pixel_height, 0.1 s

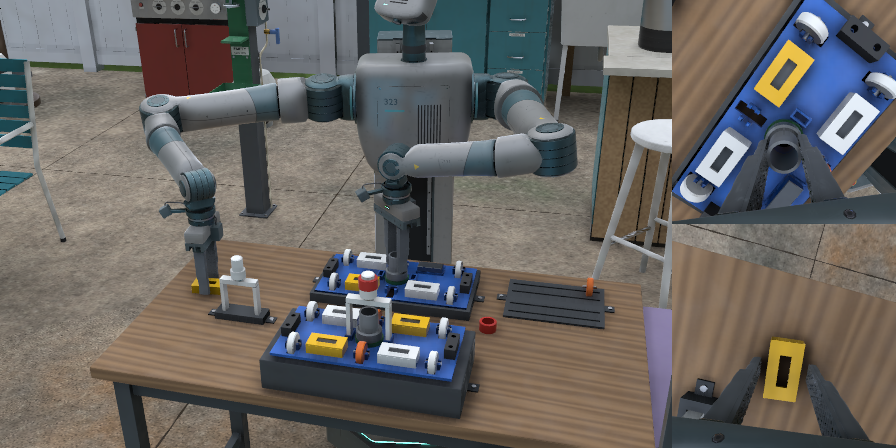R -346 972 1705, 0 100 0, 18 0 98, 59. L 112 921 1681, 0 100 0, -48 0 88, 37. Base. Camera 994, -2 44 90, 100 4 0

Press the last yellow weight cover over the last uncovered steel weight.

R208281021 L396268055500500500490 B500500500
